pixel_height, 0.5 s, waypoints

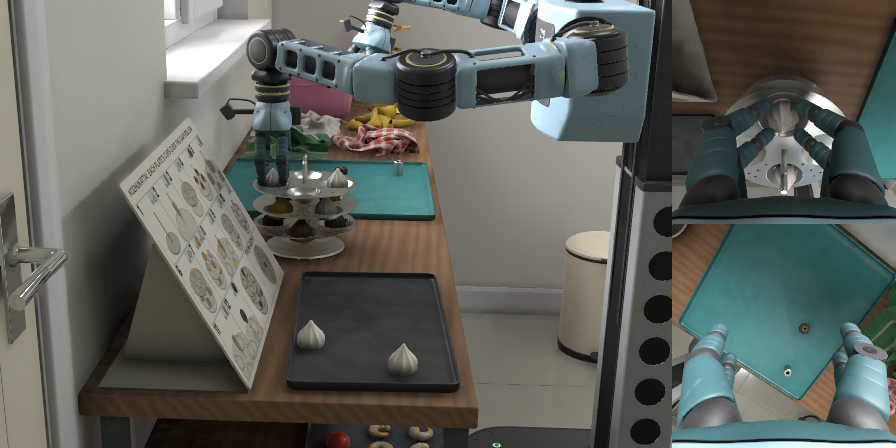R 53 343 2095, -29 94 -19, -53 0 85, 112, tips 18 -66 131, 19 66 131, -19 66 131, -19 -66 131. L -106 430 1657, 0 100 0, 3 0 100, 22, tips 19 19 130, 19 -19 131, -19 -19 130, -19 19 130. Base. Camera 564, 0 30 95, 100 -1 0

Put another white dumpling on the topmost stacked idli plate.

R358085221500500500499i500500501m500499500r500500500 L273168145500500500504t500502501i500498500m500498501r500502501 B500500500
